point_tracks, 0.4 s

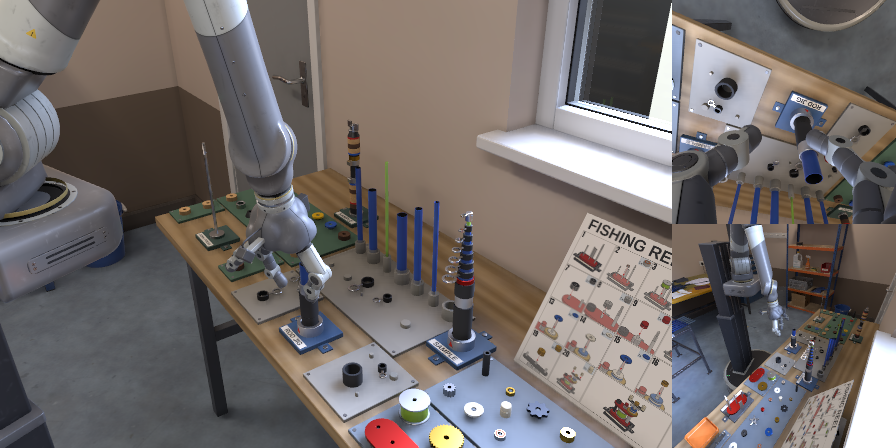R -71 104 1075, 13 79 60, -79 -28 54, 46, tips 0 -36 176, 30 125 157, 0 34 178, -30 119 162. Base. Camera 763, -4 -89 -46
0: (281.8, 229.0, 1.003)
1: (308.9, 289.2, 1.058)
2: (279.9, 276.5, 1.093)
3: (0.000, -0.036, 0.176)
4: (0.030, 0.125, 0.157)
5: (0.000, 0.034, 0.178)
6: (-0.030, 0.119, 0.162)
base: (0.000, 0.000, 0.000)

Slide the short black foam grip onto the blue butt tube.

0: (331.0, 272.3, 1.014)
1: (350.4, 334.6, 1.060)
2: (317.5, 322.7, 1.090)
4: (0.030, 0.126, 0.156)
6: (-0.030, 0.124, 0.157)
